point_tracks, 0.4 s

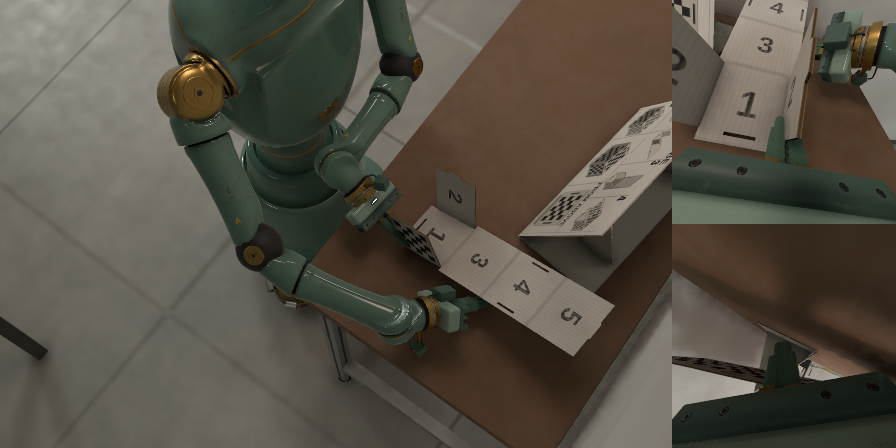R 291 157 1779, 87 -12 48, -50 -28 82, 0. L 143 31 1842, 68 71 17, -67 70 -25, 2. Base. Camera 1759, -6 -39 -92
0: (431.2, 310.9, 1.721)
1: (483.1, 302.7, 1.771)
2: (476.8, 299.3, 1.787)
10: (364.9, 196.5, 1.821)
11: (400.4, 241.7, 1.839)
12: (407.3, 234.2, 1.844)
base: (0.000, 0.000, 0.000)

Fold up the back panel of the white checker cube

0: (443.5, 308.8, 1.685)
1: (493.5, 296.1, 1.740)
2: (486.4, 293.5, 1.757)
10: (374.8, 201.4, 1.796)
11: (404.7, 245.8, 1.842)
12: (410.9, 239.0, 1.847)
